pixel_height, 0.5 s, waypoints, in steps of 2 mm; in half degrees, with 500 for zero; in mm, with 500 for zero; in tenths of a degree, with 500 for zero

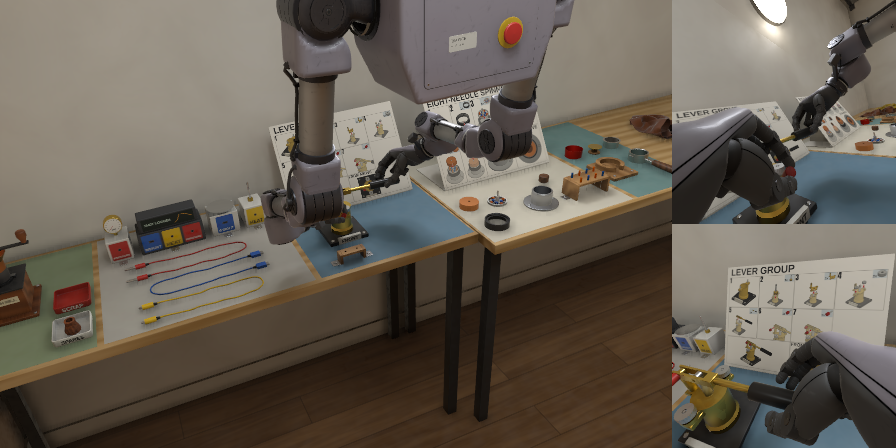R 82 748 1489, -59 77 -24, -38 0 93, 34, tips 15 22 124, 23 71 125, 5 71 125, -11 40 66, -27 38 59. L -44 766 1332, 60 68 41, -13 60 -79, 0, tips 14 -35 124, 21 -57 125, 5 -44 63, -12 -42 56, -28 -40 51. Base. Camera 1669, -4 51 86, 100 8 0

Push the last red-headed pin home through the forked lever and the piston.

R383179461500500500501t500500500i500500500m500500500r500500500l500500500 L335208458560488532499t504485495i499515493m500500500r500501501l500500500 B500500500
